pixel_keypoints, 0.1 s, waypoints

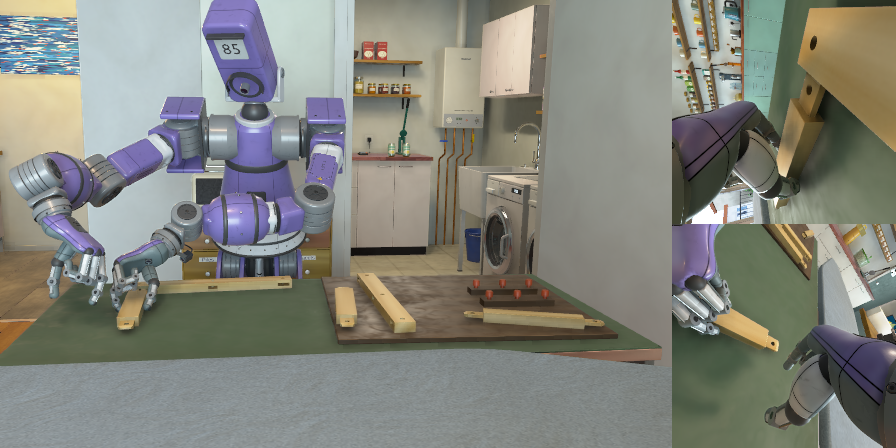R -462 124 1107, -15 98 -10, 98 14 -14, 38, tips 15 11 124, 15 84 126, 6 43 74, -10 40 66. L -401 159 1227, 13 79 -60, 98 -1 21, 24, tips 13 -18 124, 15 -69 126, 6 -45 62, -10 -43 55. Base. Camera 1243, 1 -99 -17

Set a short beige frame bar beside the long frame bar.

R252503501224599501256607501t500500500i500500500m500500500r500500500 L300545500309619501282620500t500503500i500499500m500501501r500500500 B500500500
